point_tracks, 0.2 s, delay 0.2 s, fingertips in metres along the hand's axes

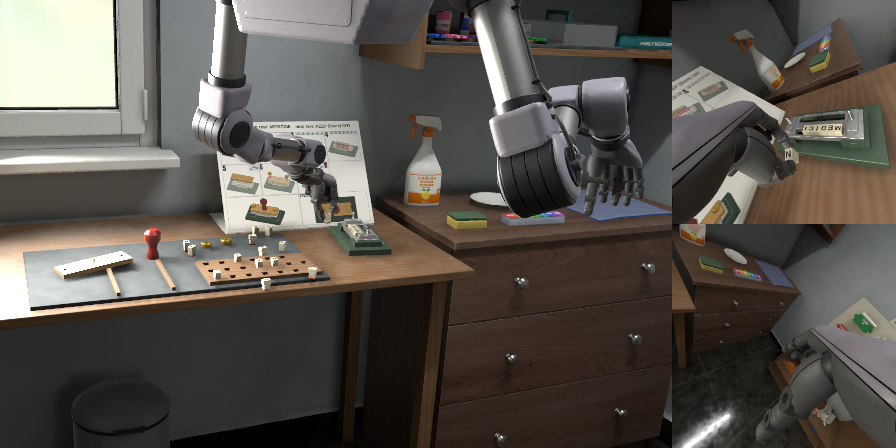R 481 -38 1395, -6 96 29, 60 -20 78, 96, tips 15 -12 123, 26 105 124, 5 106 125, -16 106 122, -40 102 103. L -26 -28 1925, 9 91 40, -57 37 -73, 4, tips 15 -33 124, 22 -61 125, 5 -45 63, -12 -43 56, -28 -40 51. Base. Camera 1413, 6 -96 -29
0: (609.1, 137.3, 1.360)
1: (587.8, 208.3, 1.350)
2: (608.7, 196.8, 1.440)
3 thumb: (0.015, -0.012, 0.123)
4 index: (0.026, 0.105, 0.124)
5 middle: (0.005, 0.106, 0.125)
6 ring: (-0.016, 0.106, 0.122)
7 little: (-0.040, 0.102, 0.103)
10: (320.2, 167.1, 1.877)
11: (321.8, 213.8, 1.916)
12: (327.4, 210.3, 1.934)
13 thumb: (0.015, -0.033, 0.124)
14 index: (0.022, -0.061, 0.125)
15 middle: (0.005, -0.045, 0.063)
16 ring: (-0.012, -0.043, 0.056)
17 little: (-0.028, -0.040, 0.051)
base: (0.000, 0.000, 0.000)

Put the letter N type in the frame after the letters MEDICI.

0: (609.0, 137.3, 1.360)
1: (587.7, 208.2, 1.350)
2: (608.6, 196.8, 1.440)
10: (340.0, 165.1, 1.927)
11: (344.0, 210.7, 1.963)
12: (350.5, 208.3, 1.973)
13 thumb: (0.017, -0.043, 0.121)
14 index: (0.021, -0.051, 0.122)
17 little: (-0.027, -0.040, 0.051)
